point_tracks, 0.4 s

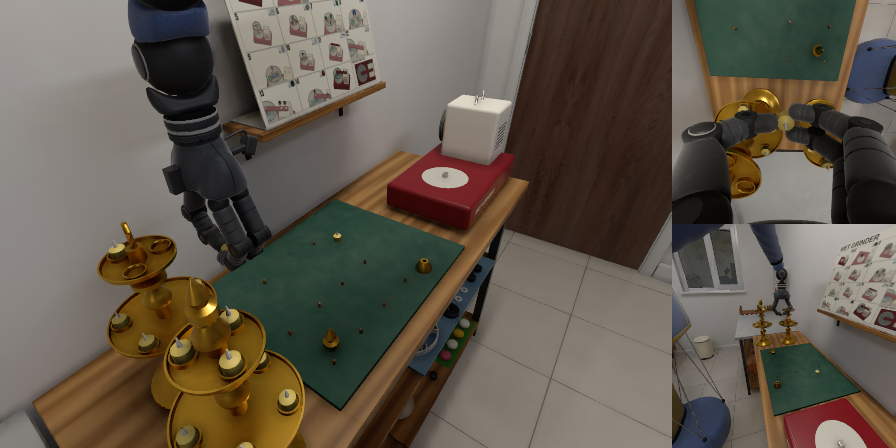R -156 42 529, 5 83 56, 77 33 -54, 9, tips 0 -18 158, 15 14 160, -15 13 160. Base. Camera 1373, -5 -82 -57
0: (207.5, 178.4, 0.462)
1: (221.6, 248.4, 0.537)
2: (234.0, 255.8, 0.521)
3: (0.000, -0.018, 0.158)
4: (0.015, 0.014, 0.160)
5: (-0.015, 0.013, 0.160)
base: (0.000, 0.000, 0.000)

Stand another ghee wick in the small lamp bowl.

0: (131.1, 136.9, 0.441)
1: (155.7, 218.1, 0.512)
2: (167.3, 220.1, 0.506)
3: (0.000, -0.015, 0.157)
4: (0.015, 0.012, 0.159)
5: (-0.015, 0.011, 0.159)
